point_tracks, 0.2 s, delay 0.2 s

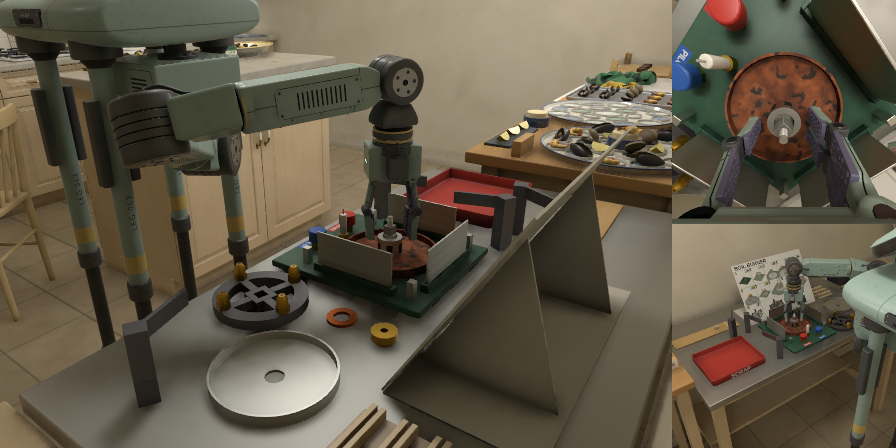R 92 6 907, 2 92 40, 99 -7 12, 56. Base. Camera 445, -2 -92 -40
0: (391.0, 158.3, 0.858)
1: (367.1, 228.2, 0.902)
2: (411.1, 225.0, 0.911)
base: (0.000, 0.000, 0.000)

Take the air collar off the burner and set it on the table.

0: (390.7, 170.0, 0.866)
1: (367.0, 238.8, 0.909)
2: (410.5, 235.4, 0.919)
